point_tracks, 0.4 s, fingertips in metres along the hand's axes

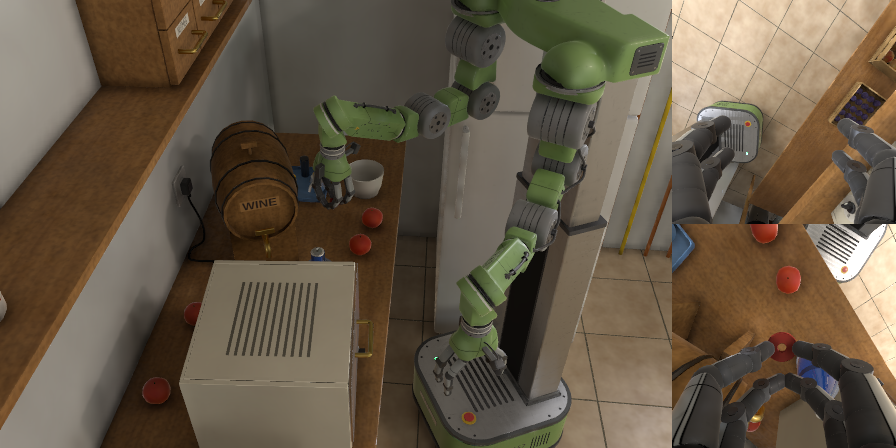R -10 -60 1674, -1 73 68, 73 48 -50, 17, tips 19 -16 146, 18 16 146, -18 6 146, -18 -5 146. L 281 316 1394, 4 76 65, -92 28 -27, 106, tips 18 61 147, 18 -61 147, -18 -61 147, -18 60 146. Base. Camera 1286, -4 -76 -65
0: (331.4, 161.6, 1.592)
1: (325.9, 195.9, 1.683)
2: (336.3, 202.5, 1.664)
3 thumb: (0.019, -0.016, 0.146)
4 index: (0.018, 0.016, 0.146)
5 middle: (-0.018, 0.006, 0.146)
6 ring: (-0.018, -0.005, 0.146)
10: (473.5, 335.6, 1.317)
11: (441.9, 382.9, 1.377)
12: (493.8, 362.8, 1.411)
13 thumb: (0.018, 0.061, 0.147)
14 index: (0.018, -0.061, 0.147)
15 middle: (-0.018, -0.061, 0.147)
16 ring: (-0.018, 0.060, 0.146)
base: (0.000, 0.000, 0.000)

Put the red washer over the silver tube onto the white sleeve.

0: (317.0, 188.7, 1.523)
1: (314.9, 226.3, 1.606)
2: (323.0, 228.9, 1.599)
3 thumb: (0.019, -0.002, 0.139)
4 index: (0.018, -0.005, 0.136)
5 middle: (-0.018, -0.015, 0.134)
6 ring: (-0.018, 0.017, 0.133)
10: (473.2, 336.1, 1.317)
11: (441.6, 383.3, 1.377)
12: (493.5, 363.2, 1.411)
14 index: (0.018, -0.061, 0.146)
15 middle: (-0.018, -0.061, 0.146)
16 ring: (-0.018, 0.061, 0.146)
